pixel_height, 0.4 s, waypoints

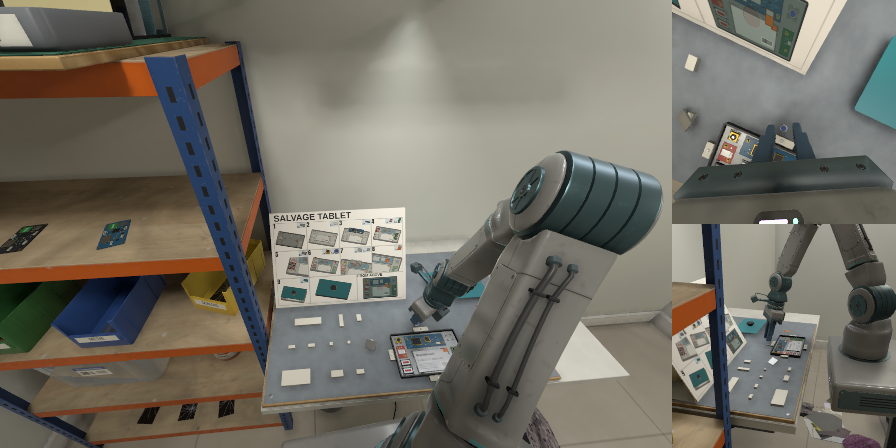R 242 681 441, -12 98 18, 82 0 57, 24. Base. Camera 731, 0 61 79, 100 0 0

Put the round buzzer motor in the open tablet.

R415319032500500500494 B500500500
